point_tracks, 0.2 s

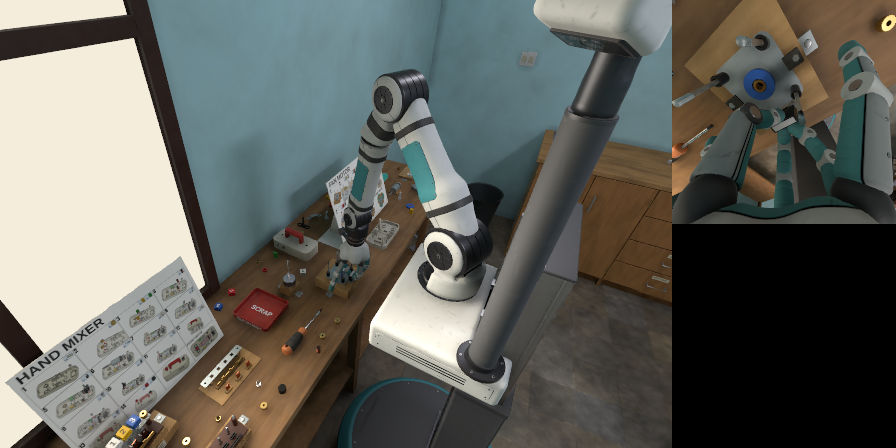R 58 173 1250, -3 79 61, 87 32 -37, 7, tips 0 -12 145, 90 -29 145, 6 10 145, -6 9 145, -94 -31 143. Base. Camera 958, 2 -80 -60
0: (353.9, 247.0, 1.177)
1: (348.2, 271.5, 1.255)
2: (355.2, 274.3, 1.245)
3: (0.000, -0.012, 0.145)
4: (0.090, -0.029, 0.145)
5: (0.006, 0.010, 0.145)
6: (-0.006, 0.009, 0.145)
7: (-0.094, -0.031, 0.143)
base: (0.000, 0.000, 0.000)

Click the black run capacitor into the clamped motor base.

0: (354.1, 248.8, 1.182)
1: (347.9, 272.8, 1.261)
2: (355.9, 276.2, 1.249)
3: (0.000, 0.015, 0.124)
5: (-0.005, -0.011, 0.129)
6: (0.007, -0.012, 0.128)
7: (-0.091, -0.030, 0.144)
